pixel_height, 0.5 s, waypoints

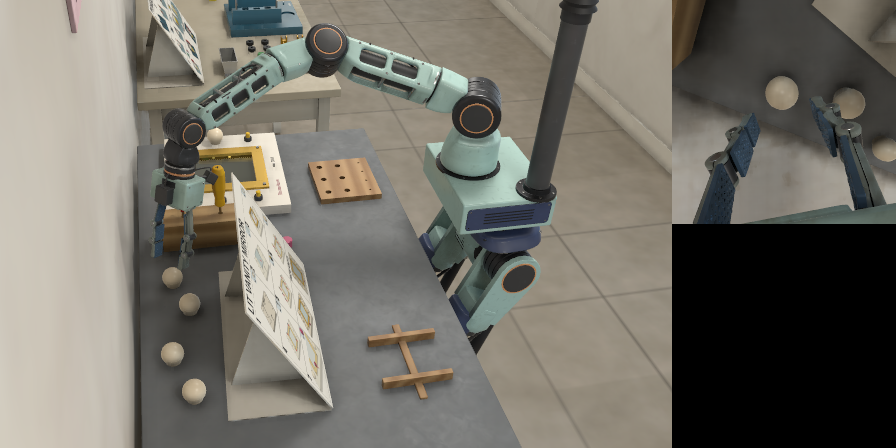R -319 1025 1262, -15 96 -23, 85 0 -53, 62. Base. Camera 1109, 2 59 80, 100 -3 0

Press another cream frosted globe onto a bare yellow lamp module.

R172270036
